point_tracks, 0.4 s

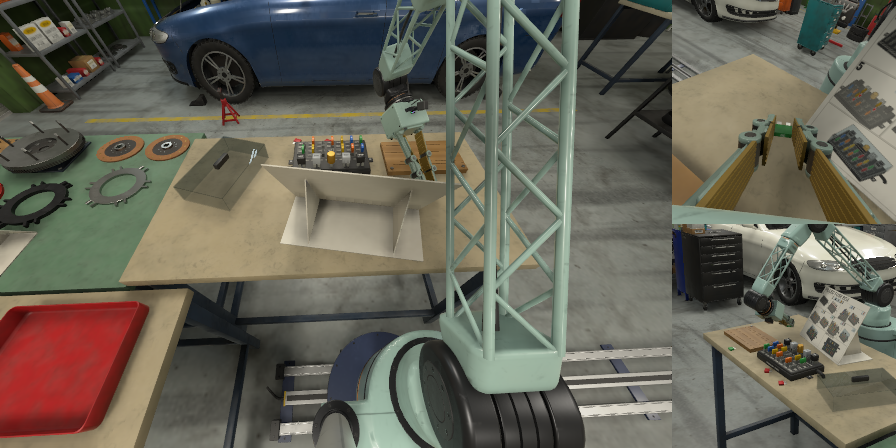R 289 -147 722, 35 94 2, -86 33 -38, 28. Camera 583, 0 -58 -82
0: (412.0, 142.4, 0.720)
1: (430.0, 175.7, 0.732)
2: (419.4, 179.5, 0.713)

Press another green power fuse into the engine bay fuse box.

0: (391.7, 123.1, 0.690)
1: (406.8, 158.7, 0.731)
2: (399.5, 162.6, 0.708)
